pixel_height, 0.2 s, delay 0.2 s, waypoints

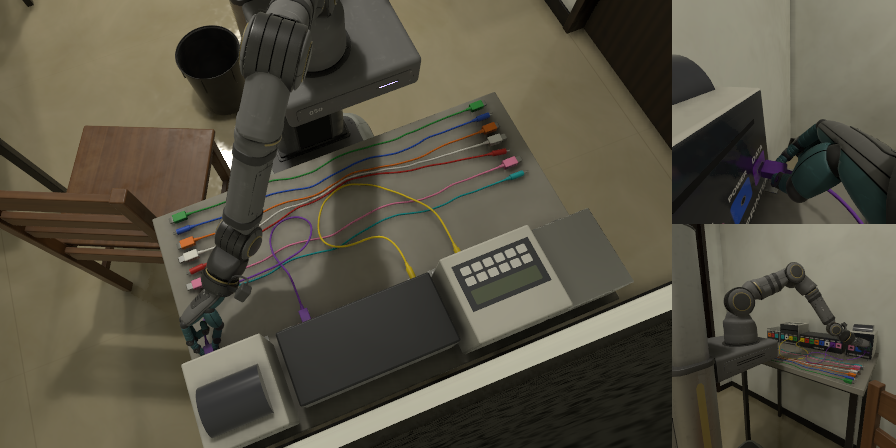R -271 918 110, 17 69 -71, -97 -3 -26, 1, tips 8 31 102, 13 53 106, 5 37 53. Base. Camera 974, -5 94 35, 100 5 0

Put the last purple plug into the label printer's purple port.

R210349056500498500499t504514495i503483494m500500500 B500500500
